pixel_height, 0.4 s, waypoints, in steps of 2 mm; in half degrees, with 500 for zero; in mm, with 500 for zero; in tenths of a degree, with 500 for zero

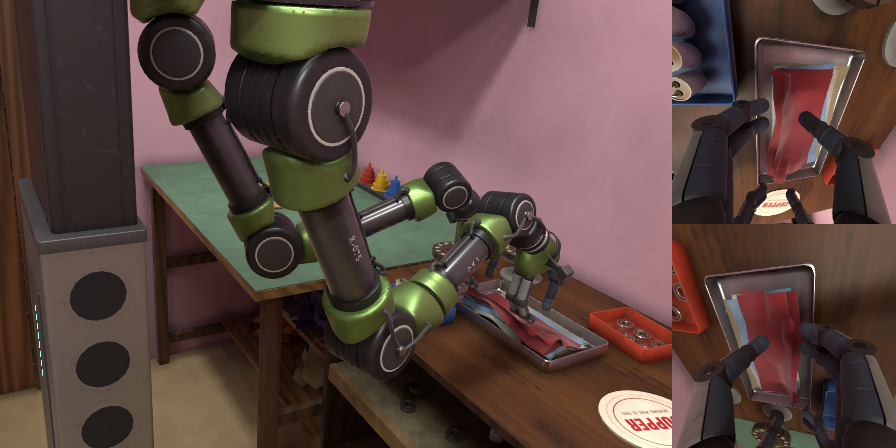R 410 549 1088, 19 98 11, -85 21 -48, 33, tips 0 -26 145, 12 24 146, -12 24 147. L 332 549 1225, 19 98 11, 85 -22 48, 32, tips 0 25 145, 12 -24 146, -12 -24 147. Base. Camera 1445, 2 35 94, 100 -6 0

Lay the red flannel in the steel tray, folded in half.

R531275484500500501501t500500500i500501500m500500500 L473244483500500501501t500500500i500500501m500500500 B500500500
